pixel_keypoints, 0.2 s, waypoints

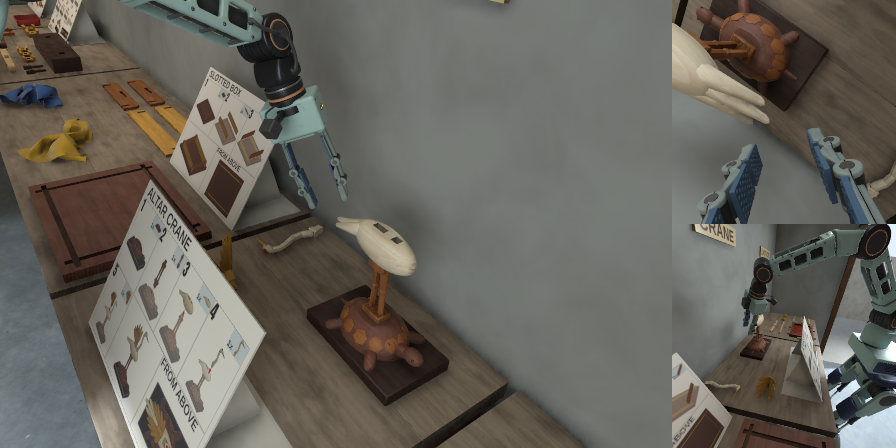R -19 -58 915, 33 81 49, -94 22 26, 48. Base. Camera 691, 6 -84 -55

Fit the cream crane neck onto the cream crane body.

R445389571484463571458461590 B500500500
